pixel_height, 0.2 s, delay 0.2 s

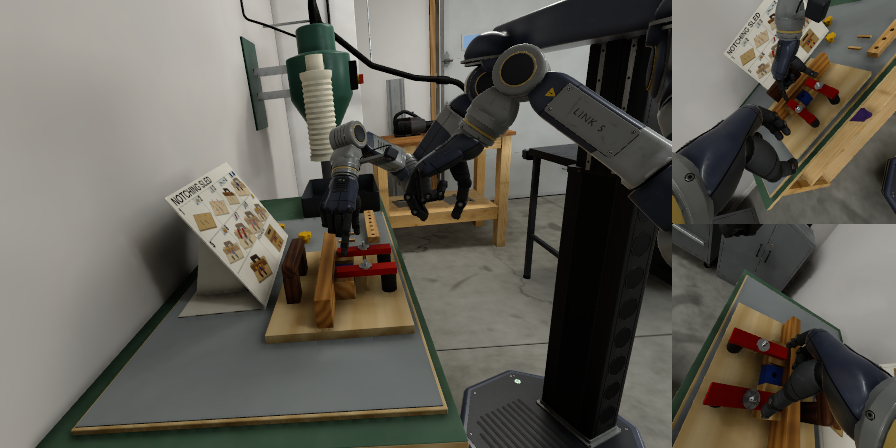R 1 291 708, 0 100 0, -29 0 -96, 70, tips 16 -11 123, 16 105 124, 6 44 74, -10 41 66, -22 40 59. L 160 201 580, 0 100 -1, 94 0 -34, 38, tips 15 -20 124, 24 -73 125, 7 -73 125, -10 -40 66, -21 -39 60. Base. Camera 417, -4 33 94, 99 11 0

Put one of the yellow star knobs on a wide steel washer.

R346237126500500500480t499514501i500484501m500500499r500500499l500500500 L438211216500500500501t500500500i500500500r500500500l501500499 B500500500
